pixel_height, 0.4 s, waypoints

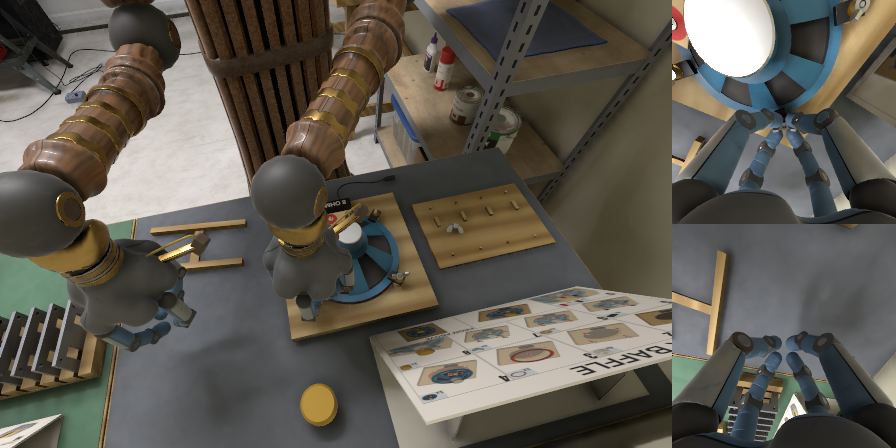R -298 518 173, -1 100 -1, -31 -2 -95, 17, tips 0 -18 179, 18 0 179, 0 18 179, -18 0 179. L -60 557 227, 1 100 0, 100 -1 -7, 15, tips 0 17 179, 16 0 178, -1 -17 179, -18 1 178. Base. Camera 621, -3 83 56, 100 4 0

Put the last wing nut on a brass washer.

R169314103500495500500i500500500m500501500r500500500 L314289073500500500504t500502500i503500500m501498500r498500500 B500500500
